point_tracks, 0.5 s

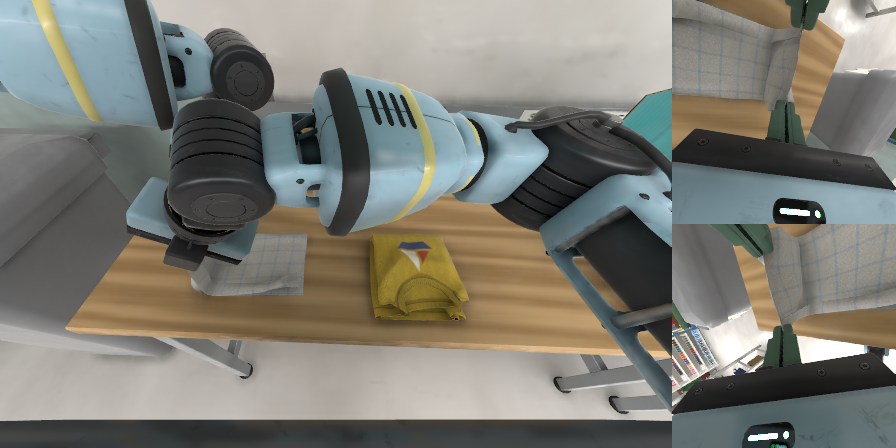R -207 41 322, -59 40 70, 80 38 46, 2. L -213 -36 390, -46 70 54, -88 -30 -37, 2. Base. Head 0 50. Camera 400, 0 -64 -77
0: (202.6, 215.5, 0.238)
1: (177.5, 249.7, 0.317)
2: (194.7, 254.6, 0.327)
10: (222.3, 136.9, 0.325)
11: (201.3, 199.2, 0.386)
12: (215.2, 203.5, 0.394)
base: (0.000, 0.000, 0.000)
head: (0.000, 0.872)

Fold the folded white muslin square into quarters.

0: (270.9, 243.1, 0.275)
1: (219.8, 262.6, 0.342)
2: (232.7, 267.4, 0.354)
10: (273.3, 163.5, 0.363)
11: (235.3, 211.8, 0.413)
12: (246.3, 216.5, 0.423)
